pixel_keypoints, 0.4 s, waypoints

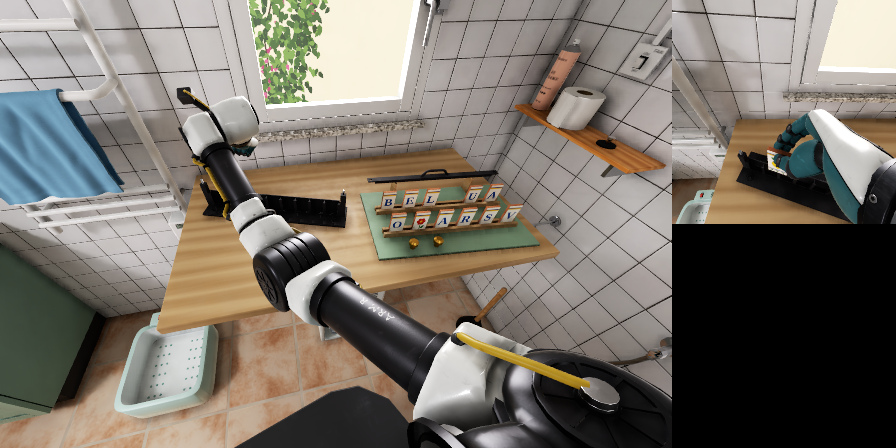R -292 -175 688, -54 53 65, 14 -71 69, 2, tips 15 37 124, 24 54 125, 7 53 125, -10 43 56, -22 41 51. Base. Camera 570, 1 -70 -72

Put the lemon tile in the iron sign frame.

R398348502384404507386399499t501513496i499493497m499491496r500500500l501499501 B524543514
